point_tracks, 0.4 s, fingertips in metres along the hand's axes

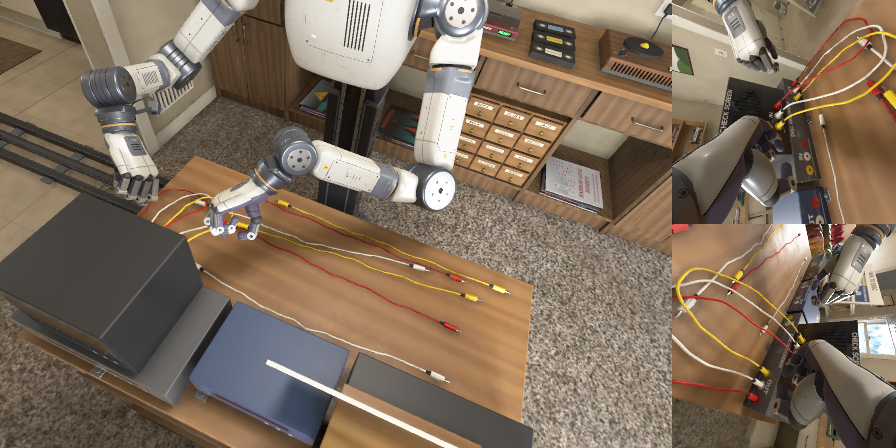R -428 -49 788, -45 81 37, 82 54 -17, 5, tips 17 32 107, 18 61 108, 6 44 74, -10 40 66, -21 39 59. L -206 33 749, -14 93 35, 99 11 11, 9, tips 17 -30 107, 18 -64 108, 6 -43 74, -10 -40 66, -21 -39 59. Camera 1572, 10 -60 -79
0: (144.8, 148.5, 0.744)
1: (125.0, 196.3, 0.790)
2: (133.8, 202.7, 0.786)
3 thumb: (0.017, 0.032, 0.107)
4 index: (0.018, 0.061, 0.108)
5 middle: (0.006, 0.044, 0.074)
6 ring: (-0.010, 0.040, 0.066)
7 little: (-0.021, 0.039, 0.059)
10: (234.1, 181.0, 0.707)
11: (238.5, 240.2, 0.751)
12: (223.7, 238.7, 0.748)
13 thumb: (0.017, -0.030, 0.107)
14 index: (0.018, -0.064, 0.108)
15 middle: (0.006, -0.043, 0.074)
16 ring: (-0.010, -0.040, 0.066)
17 little: (-0.021, -0.039, 0.059)

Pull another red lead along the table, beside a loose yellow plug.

0: (156.8, 143.4, 0.718)
1: (135.6, 189.0, 0.774)
2: (142.1, 196.7, 0.766)
3 thumb: (0.017, 0.032, 0.106)
4 index: (0.018, 0.062, 0.108)
6 ring: (-0.010, 0.041, 0.066)
10: (275.1, 195.0, 0.709)
11: (288.9, 251.4, 0.757)
12: (274.3, 253.9, 0.750)
13 thumb: (0.018, -0.030, 0.107)
15 middle: (0.006, -0.044, 0.074)
